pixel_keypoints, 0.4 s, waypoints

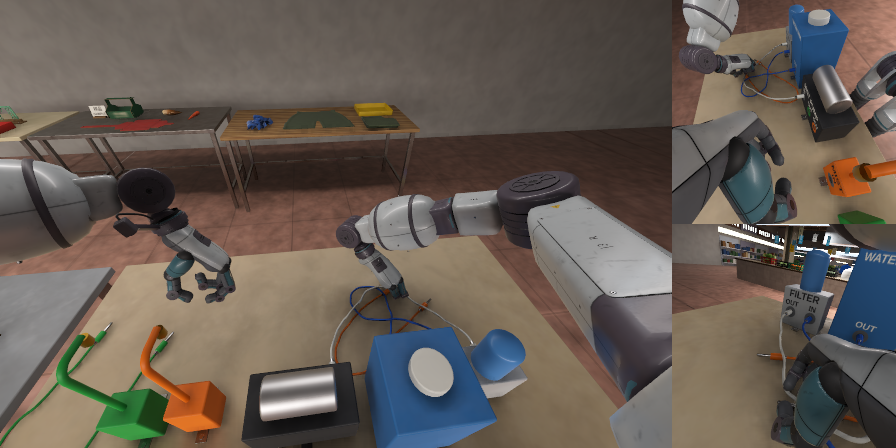R 199 214 814, 38 63 68, 40 55 -73, 7, tips 24 38 133, 26 77 135, 8 54 93. L -302 169 529, -28 93 23, -88 -15 -45, 10, tips 24 -37 133, 26 -80 135, 9 -54 93. Base. Camera 1547, 0 -76 -65

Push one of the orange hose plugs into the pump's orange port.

R549570517556594510559599519t500504500i501495500m500500500 L371539499t500500500m500500499 B500500500
